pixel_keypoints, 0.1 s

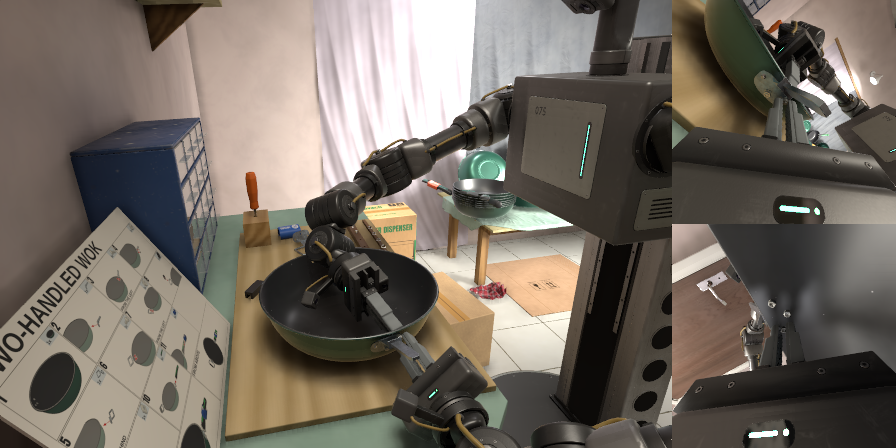R 89 162 640, 48 55 -68, 7 75 66, 7. L 106 181 618, -30 -41 86, 67 -73 -12, 7. Base. Camera 475, -5 -93 -36

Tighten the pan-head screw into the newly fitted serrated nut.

R517580499556642490556666505 L612773502573671502565685501 B500500500
